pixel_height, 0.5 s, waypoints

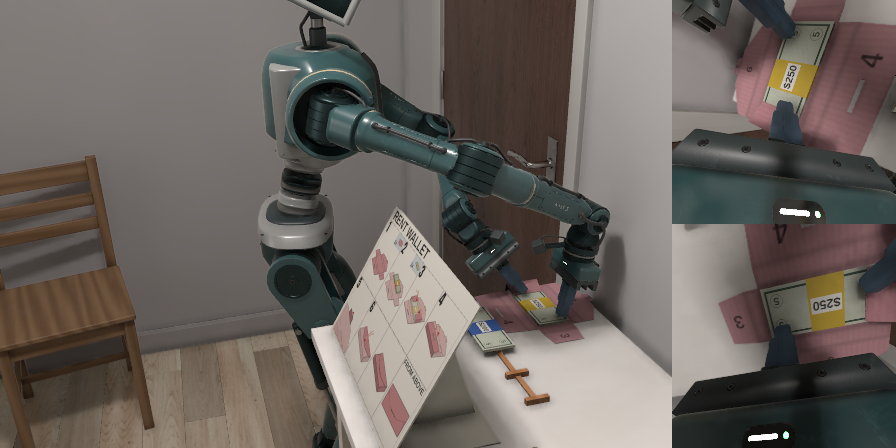R 428 805 1330, -19 98 -4, -22 -1 97, 0. L 363 802 1426, 62 74 -28, -79 54 -29, 0. Base. Camera 828, -2 40 92, 100 6 0

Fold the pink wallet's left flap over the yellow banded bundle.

R562304035500499500500 L521283034500500503540
